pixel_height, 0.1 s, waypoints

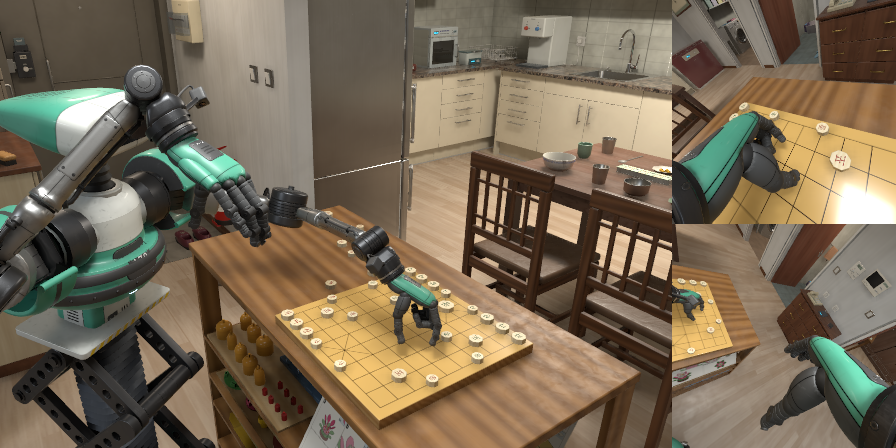R -164 323 740, 0 100 0, 93 0 -37, 96, tips 15 -12 123, 21 106 124, 4 106 125, -13 107 122, -28 104 102. L 158 680 959, -3 96 -29, -99 1 16, 31, tips 15 -15 125, 15 -79 126, 6 -44 74, -10 -40 66, -21 -39 59. Base. Camera 751, -1 40 92, 100 2 0

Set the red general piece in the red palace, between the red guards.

R227226428500500500500 L400313073501497500499t500500500i500500499m500500499r500500500l500500500 B500500500
